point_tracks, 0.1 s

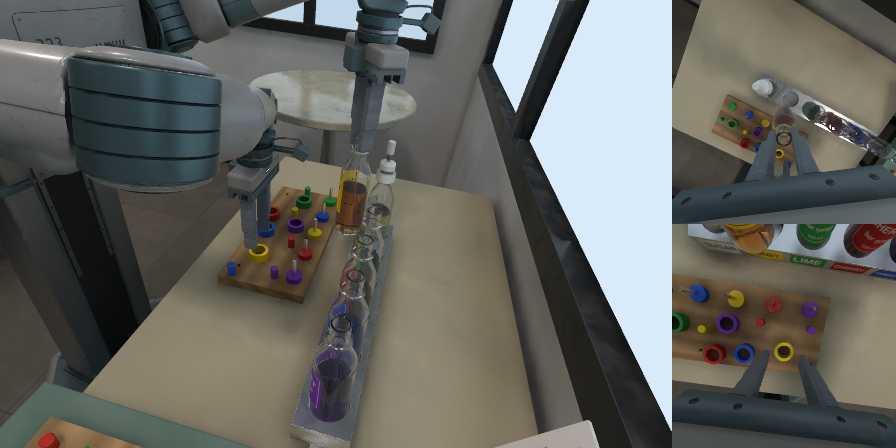R -162 20 759, -10 81 58, -23 55 -80, 53. L 45 -150 664, -10 80 59, 38 58 -72, 26. Base. Camera 559, 9 -81 -59
0: (254.6, 181.7, 0.690)
1: (263.3, 222.8, 0.789)
2: (248.8, 243.1, 0.730)
10: (370.6, 70.2, 0.594)
11: (365.5, 145.3, 0.648)
12: (354.6, 134.8, 0.681)
base: (0.000, 0.000, 0.000)

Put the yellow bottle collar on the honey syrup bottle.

0: (254.8, 181.7, 0.690)
1: (263.5, 222.7, 0.789)
2: (249.0, 243.0, 0.731)
10: (396.4, 91.5, 0.601)
11: (387.8, 160.6, 0.665)
12: (379.7, 156.2, 0.676)
